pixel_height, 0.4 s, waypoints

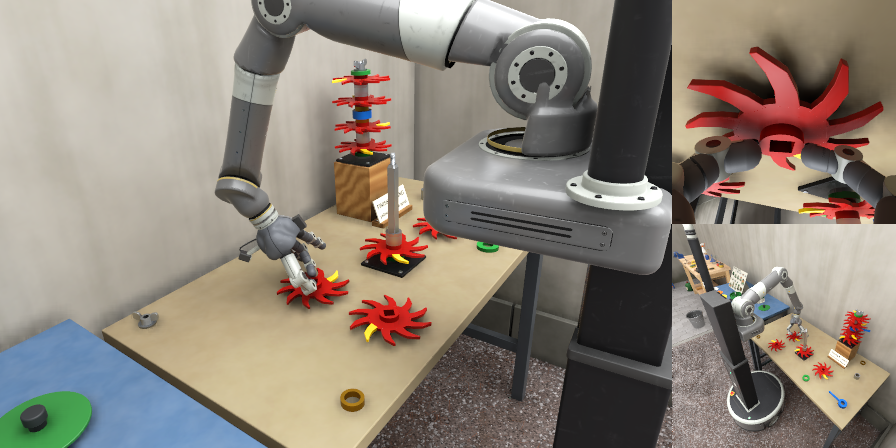R -84 570 977, 50 87 2, -2 -1 100, 32, tips 0 -31 158, 30 125 157, 0 24 160, -30 125 157. Base. Camera 601, -2 41 91, 100 6 0

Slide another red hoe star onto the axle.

R312279031500500500485t500520490i500489509m500470482r500488509 B500500500
